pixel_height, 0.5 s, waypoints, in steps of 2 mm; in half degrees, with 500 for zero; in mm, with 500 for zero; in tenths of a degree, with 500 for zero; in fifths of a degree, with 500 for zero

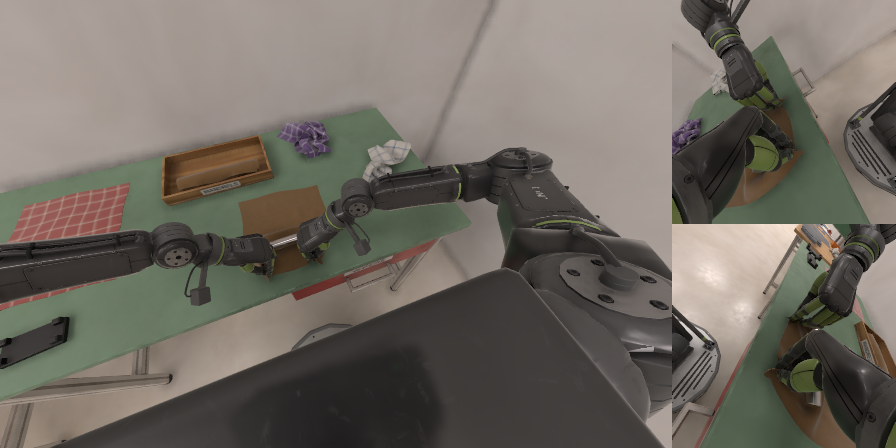R -55 562 249, -1 100 -1, -97 -1 -26, 0, tips 14 45 123, 20 56 126, 2 49 126, -13 47 122, -27 49 109. L -176 547 202, 4 100 -4, -90 2 -43, 0, tips 14 -38 125, 21 -50 126, 2 -47 126, -12 -47 121, -28 -49 110. Base. Head -20 58. Camera 1429, 0 85 53, 100 0 0

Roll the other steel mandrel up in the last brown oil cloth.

R314252440496500499500t505526486i500481492m503489494r500500500l500500500 L266269441t504469485i498518492m503509495r500500500l500500500 B500500500
